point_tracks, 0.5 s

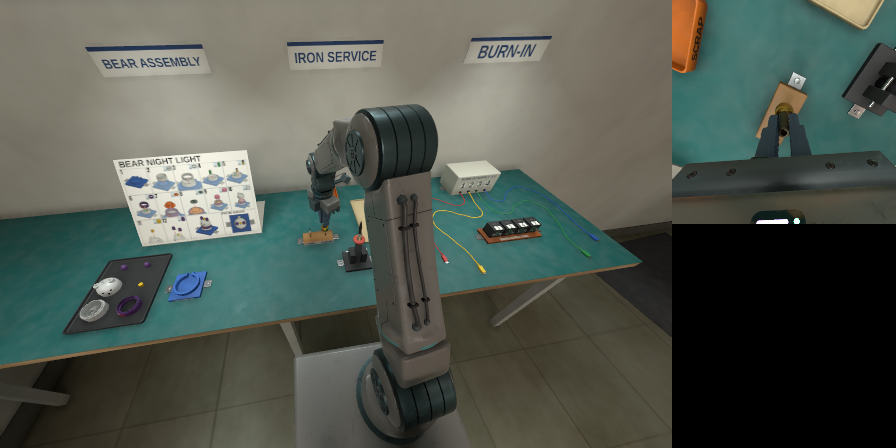R -41 -11 782, 0 69 72, 63 56 -53, 11. Camera 642, 0 -70 -72
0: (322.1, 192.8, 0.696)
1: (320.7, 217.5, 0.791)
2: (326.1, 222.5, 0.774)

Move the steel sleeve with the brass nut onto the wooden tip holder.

0: (322.7, 202.8, 0.719)
1: (322.2, 226.6, 0.811)
2: (325.6, 229.8, 0.800)
